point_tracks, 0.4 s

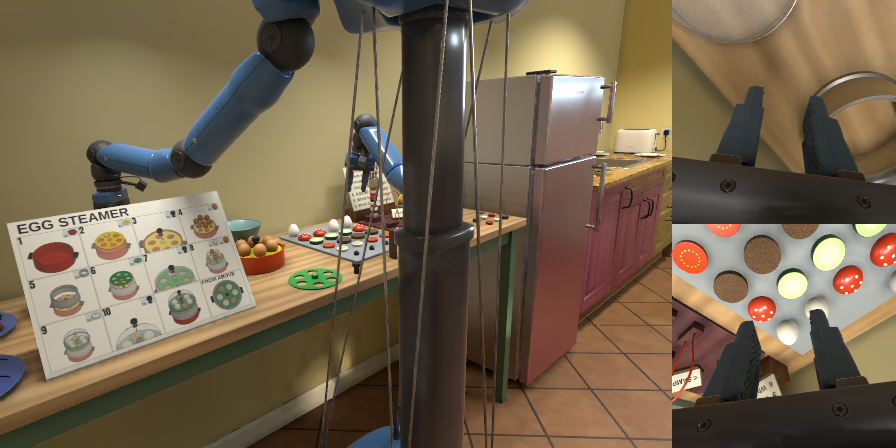R 71 -128 1470, -11 87 48, -98 -2 -20, 42. L -622 26 1193, 5 97 25, -6 25 -97, 34. Base. Camera 446, -5 -97 -25
0: (360.0, 154.2, 1.412)
1: (363.7, 186.9, 1.476)
2: (346.7, 186.3, 1.464)
10: (109.0, 190.6, 1.163)
11: (111.3, 234.8, 1.167)
12: (122.0, 229.6, 1.219)
base: (0.000, 0.000, 0.000)

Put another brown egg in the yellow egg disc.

0: (359.9, 154.2, 1.412)
1: (363.6, 186.9, 1.476)
2: (346.6, 186.3, 1.464)
10: (126.3, 203.4, 1.210)
11: (128.9, 245.9, 1.214)
12: (137.5, 240.3, 1.266)
